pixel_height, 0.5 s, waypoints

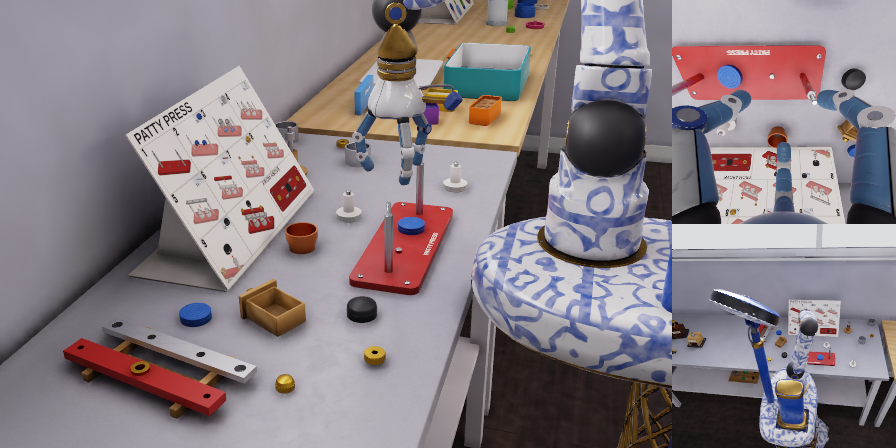R 85 479 1170, 0 100 0, -75 0 -66, 77, tips 0 -46 147, 40 23 147, -40 23 147. Base. Camera 669, -1 45 89, 100 3 0

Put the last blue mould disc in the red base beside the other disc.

R333112281532501517501t500500500i500500500
